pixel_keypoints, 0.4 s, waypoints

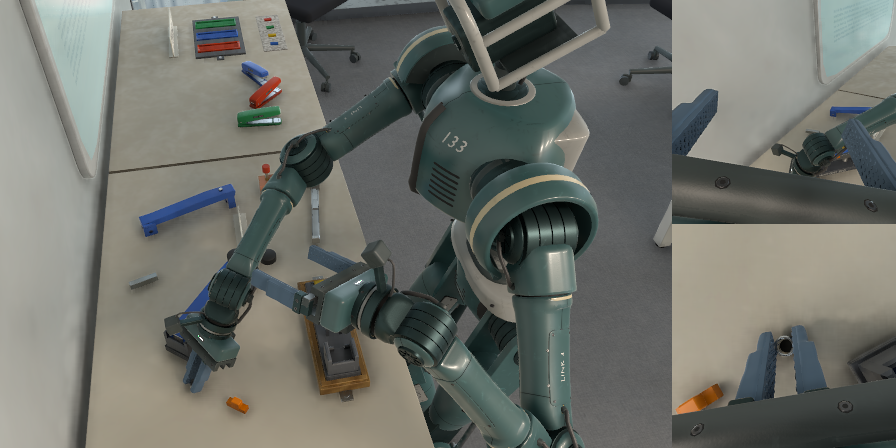R -266 294 1201, -38 86 34, -67 -51 54, 16. L -61 57 867, -80 -35 48, 57 -23 79, 110. Base. Camera 1860, 0 -73 -69

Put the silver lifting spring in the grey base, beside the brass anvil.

R392627497375711500369702492 B500500500
